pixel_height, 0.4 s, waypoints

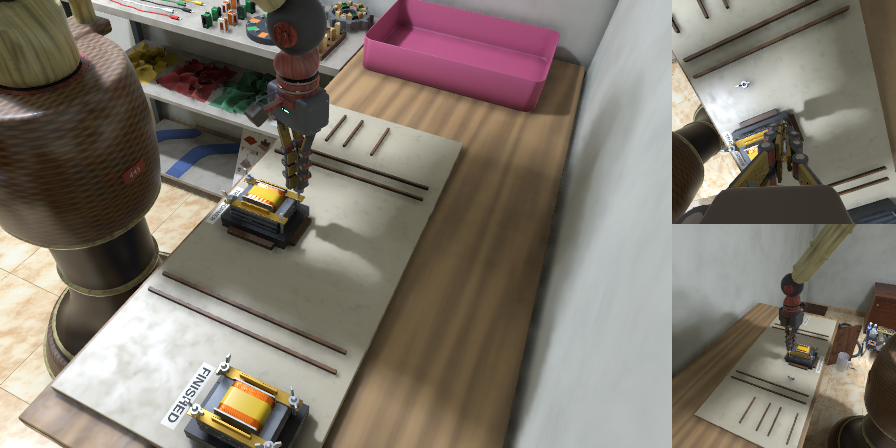R -39 576 664, 1 100 0, 71 -1 -70, 2. Base. Camera 692, 3 72 69, 100 -4 0

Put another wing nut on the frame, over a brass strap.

R297178115500500500498 B500500500
